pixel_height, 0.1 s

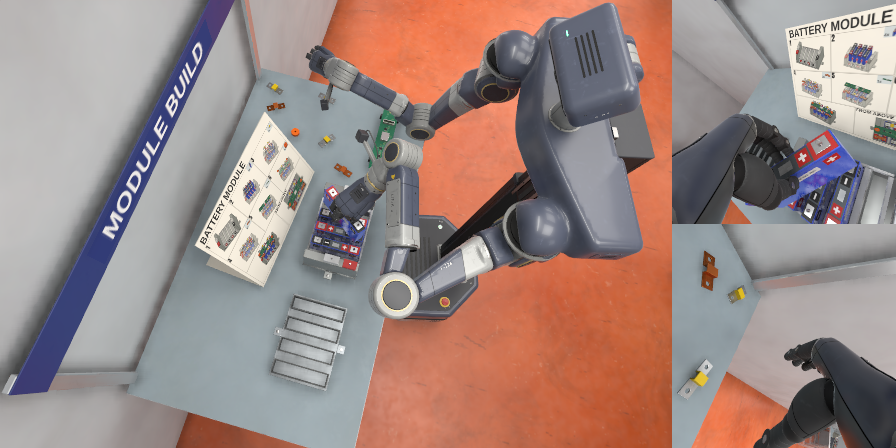R 30 1089 923, 32 77 56, -87 0 49, 96, tips 15 -13 123, 21 106 124, 4 106 125, -13 107 122, -28 104 102. L 75 982 390, -5 100 6, 81 0 59, 21, tips 15 -30 124, 24 -66 125, 5 -66 126, -11 -43 56, -22 -41 51. Base. Camera 1244, 5 94 33, 100 -5 0

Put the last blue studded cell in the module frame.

R327068155500500500500t500500500i500500500m500500500r500500500l500500500 L347196265502468501485t503469487i498516495m500517492r500500500l500500500 B500500500
